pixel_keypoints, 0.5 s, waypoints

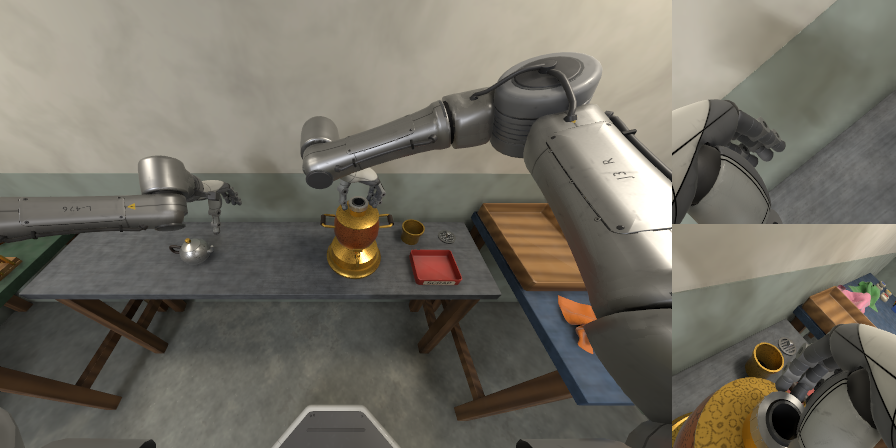R 61 -62 662, -1 69 72, 94 -23 24, 63, tips 12 11 134, 25 90 135, 6 90 135, -11 90 131. L -318 -26 693, 0 69 72, -10 72 -69, 104, tips 9 10 133, 25 -112 134, 7 -113 136, -11 -113 131. Base. Head 0 46. Camera 684, 0 -69 -72

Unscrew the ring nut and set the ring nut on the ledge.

R524409497505468502536461493t500500500i500500500m500500500r500500500 L377435499t500500500i500500501m500500500r500501500 B500500500
